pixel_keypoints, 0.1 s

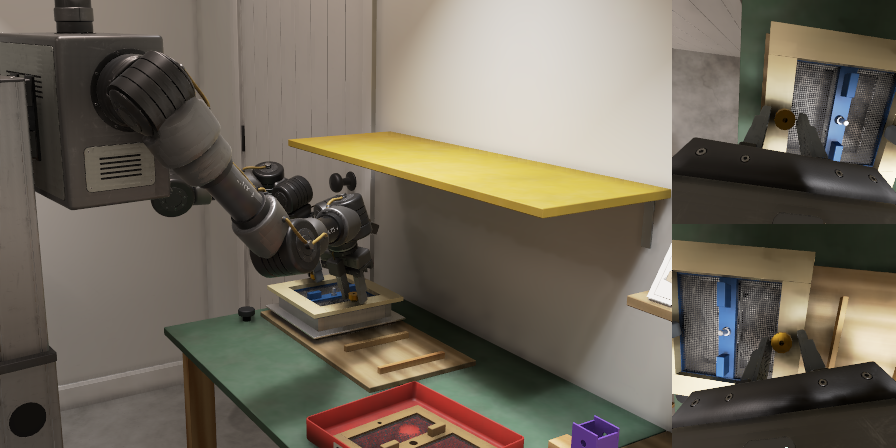R 40 158 1848, 20 86 46, 76 16 -63, 37. L -50 120 1999, 25 91 34, 40 22 -89, 37. Base. Camera 1456, 0 -97 -24

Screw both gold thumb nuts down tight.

R511530508508600502526608499 L473502503484578500474568500 B500500500
